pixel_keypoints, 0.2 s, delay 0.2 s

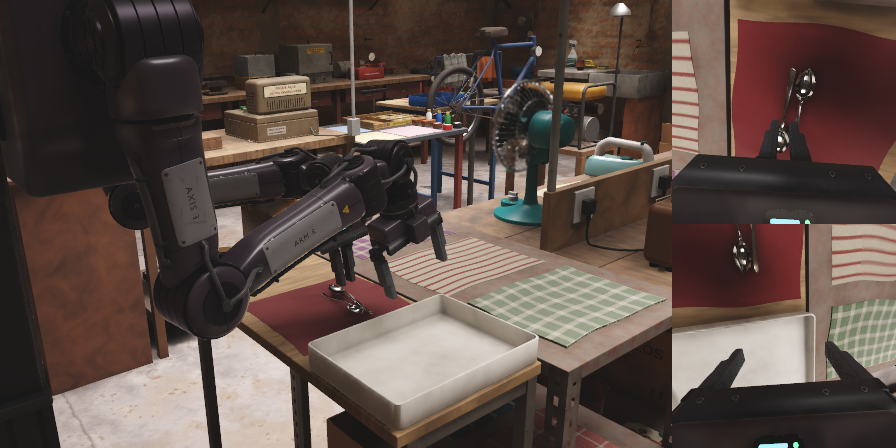R 135 80 1064, 28 84 46, 76 -49 44, 110. L 18 103 1232, 17 93 33, -78 33 -54, 13. Base. Camera 526, -3 -95 -30

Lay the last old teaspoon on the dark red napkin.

R562479500 L488486508494575508508563513 B500500500
